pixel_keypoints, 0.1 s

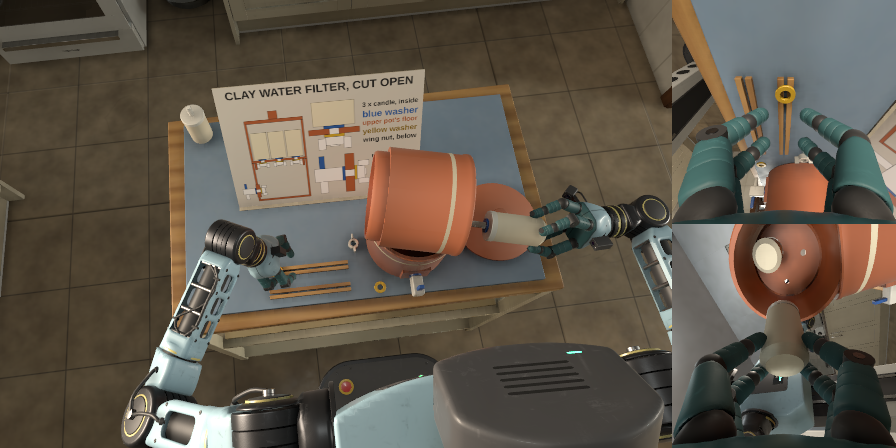R 356 13 896, -97 11 -20, -9 62 78, 34, tips 19 -25 130, 19 26 131, -19 24 131, -19 -24 131. L -114 90 1079, 31 27 91, -11 -94 32, 32, tips 19 24 131, 19 -24 131, -19 -24 131, -19 24 131. Base. Camera 1941, 0 -32 -95

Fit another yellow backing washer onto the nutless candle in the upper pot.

R734494502678495510671517495t499523492i501464483m501464483r501535483 L421543500445542501447581499t500500500i500500500m500500500r500500500 B500500500
